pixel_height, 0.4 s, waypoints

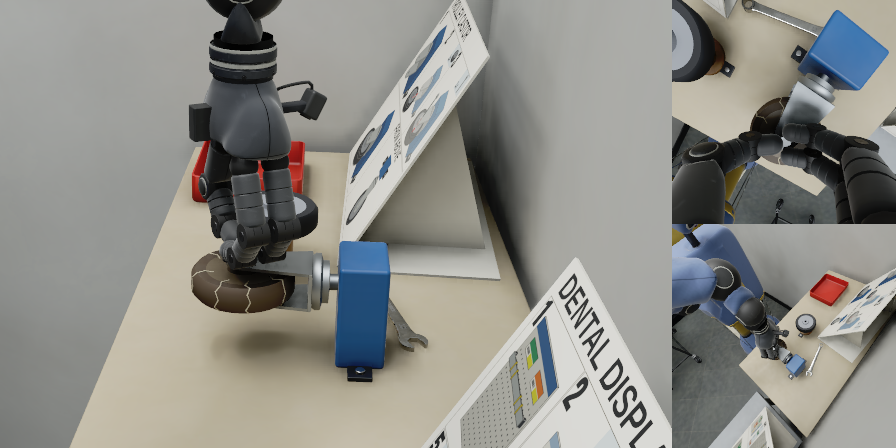R -73 392 843, 0 100 1, 49 1 -87, 0, tips 0 -13 158, 15 7 159, -15 7 159. Base. Camera 494, 2 39 92, 100 -4 0

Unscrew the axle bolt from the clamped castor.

R241256100500414500500t500502499i500500500m500501500 B500500500
